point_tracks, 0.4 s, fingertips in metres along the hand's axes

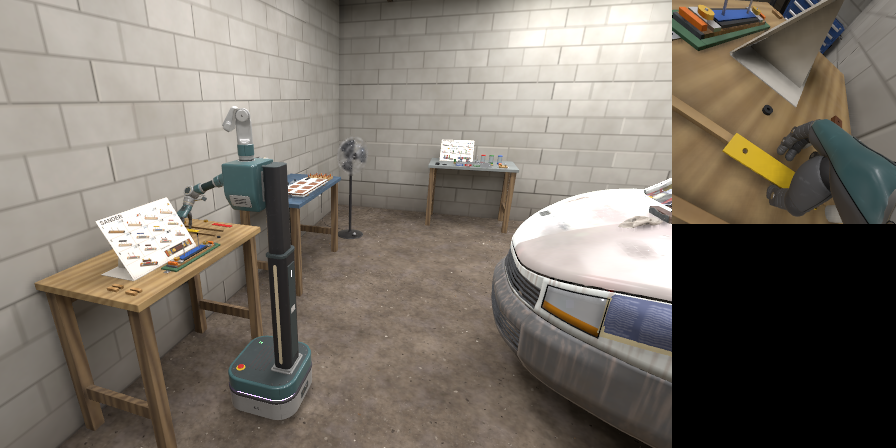R -899 26 2171, 0 95 32, -30 30 -90, 41, tips 15 19 124, 24 75 125, 6 74 125, -10 40 66, -21 39 60. Base. Camera 768, 0 -94 -33
0: (182.9, 208.2, 2.133)
1: (189.0, 225.8, 2.198)
2: (182.2, 229.0, 2.143)
3 thumb: (0.015, 0.019, 0.124)
4 index: (0.024, 0.075, 0.125)
5 middle: (0.006, 0.074, 0.125)
6 ring: (-0.010, 0.040, 0.066)
7 little: (-0.021, 0.039, 0.060)
base: (0.000, 0.000, 0.000)

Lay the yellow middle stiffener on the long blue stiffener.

0: (183.0, 209.2, 2.134)
1: (189.1, 226.7, 2.200)
2: (182.3, 229.9, 2.145)
4 index: (0.024, 0.074, 0.125)
6 ring: (-0.010, 0.040, 0.067)
